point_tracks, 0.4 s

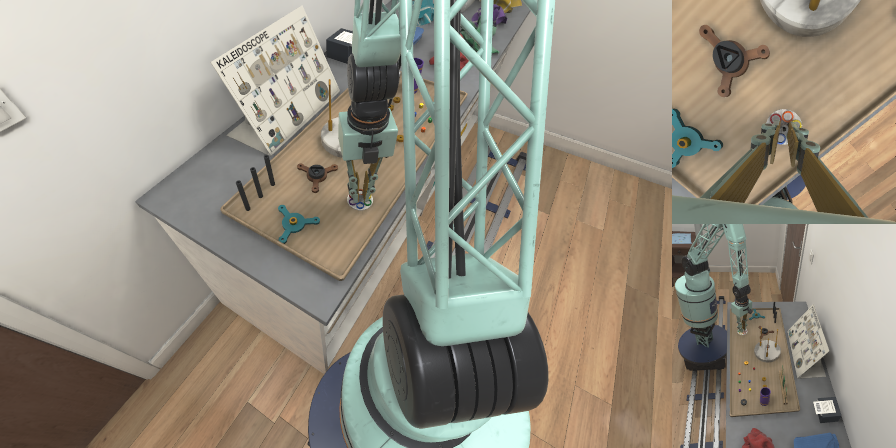R 69 -86 890, 0 57 82, 99 -11 8, 16. Base. Camera 718, 0 -58 -82
0: (362.9, 160.1, 0.792)
1: (353.5, 192.6, 0.889)
2: (366.2, 191.3, 0.892)
base: (0.000, 0.000, 0.000)

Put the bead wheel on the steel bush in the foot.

0: (363.5, 147.0, 0.765)
1: (354.7, 181.7, 0.862)
2: (365.7, 180.9, 0.864)
